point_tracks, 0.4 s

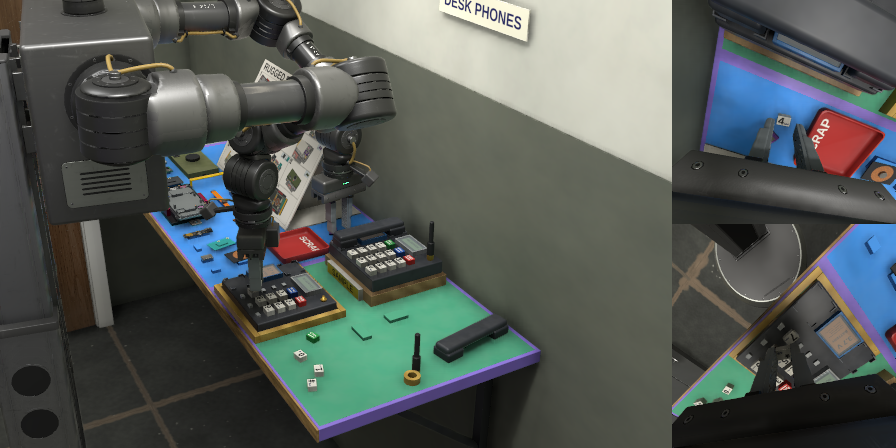R -147 104 1587, 0 89 45, 4 -45 89, 19. L 7 1 1848, 1 89 46, -80 28 -53, 28. Base. Camera 881, 0 -89 -45
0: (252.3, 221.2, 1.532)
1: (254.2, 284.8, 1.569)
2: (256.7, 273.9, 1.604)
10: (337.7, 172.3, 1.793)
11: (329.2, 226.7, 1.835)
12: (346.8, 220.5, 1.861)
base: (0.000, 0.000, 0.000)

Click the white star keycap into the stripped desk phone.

0: (243.6, 221.8, 1.535)
1: (247.6, 282.5, 1.581)
2: (246.4, 277.0, 1.598)
10: (337.8, 172.4, 1.793)
11: (329.2, 226.8, 1.835)
12: (346.9, 220.5, 1.861)
